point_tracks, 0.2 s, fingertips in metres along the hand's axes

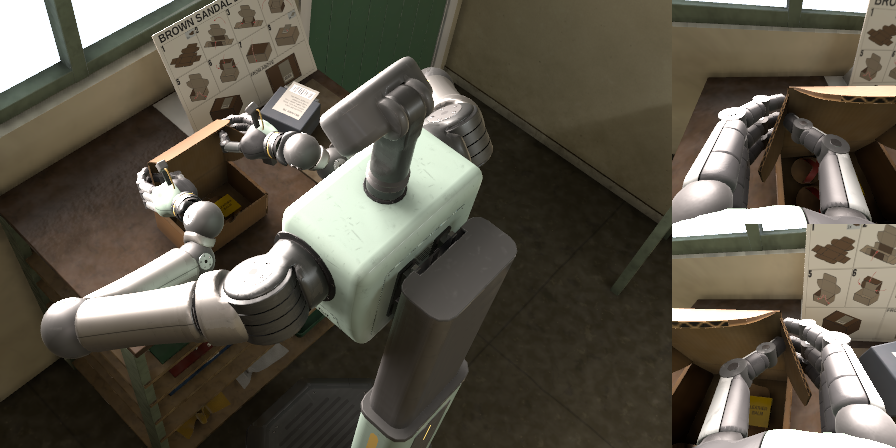R -248 -205 1749, -76 -23 60, 59 -63 51, 0, tips 0 -6 143, 23 7 147, 0 9 147, -23 11 147. L -391 -95 1656, -58 -38 72, 79 -46 40, 0, tips 0 7 143, 23 -7 146, 0 -8 147, -23 -10 148. Base. Camera 2348, 8 -58 -81
0: (262.8, 141.5, 1.676)
1: (222.5, 135.1, 1.744)
2: (228.4, 130.1, 1.754)
3 thumb: (0.000, -0.006, 0.143)
4 index: (0.023, 0.007, 0.147)
5 middle: (0.000, 0.009, 0.147)
6 ring: (-0.023, 0.011, 0.147)
10: (177.3, 198.9, 1.570)
11: (157.0, 176.9, 1.660)
12: (148.7, 180.9, 1.652)
13 thumb: (0.000, 0.007, 0.143)
14 index: (0.023, -0.007, 0.146)
15 middle: (0.000, -0.008, 0.147)
16 ring: (-0.023, -0.010, 0.148)
base: (0.000, 0.000, 0.000)

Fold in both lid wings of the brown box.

0: (257.5, 144.9, 1.671)
1: (219.7, 135.7, 1.742)
2: (226.1, 131.0, 1.752)
3 thumb: (0.000, 0.004, 0.139)
4 index: (0.023, -0.001, 0.143)
5 middle: (0.000, 0.000, 0.142)
6 ring: (-0.023, -0.003, 0.141)
10: (182.0, 194.9, 1.576)
11: (157.8, 174.4, 1.663)
12: (150.0, 178.9, 1.654)
13 thumb: (0.000, -0.004, 0.138)
14 index: (0.023, -0.001, 0.144)
15 middle: (0.000, 0.001, 0.142)
16 ring: (-0.023, 0.004, 0.142)
